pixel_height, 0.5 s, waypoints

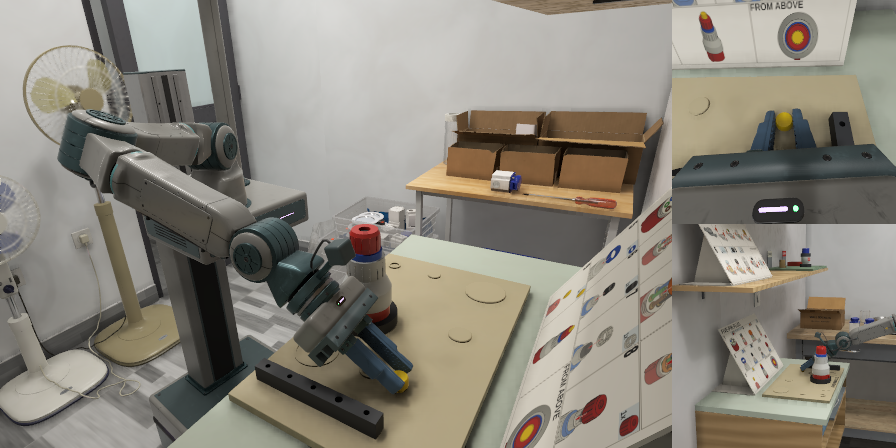R 53 356 389, 70 60 -38, -48 0 -88, 21. Camera 394, -2 38 93, 100 6 0

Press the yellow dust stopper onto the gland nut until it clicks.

R392312116500500500494
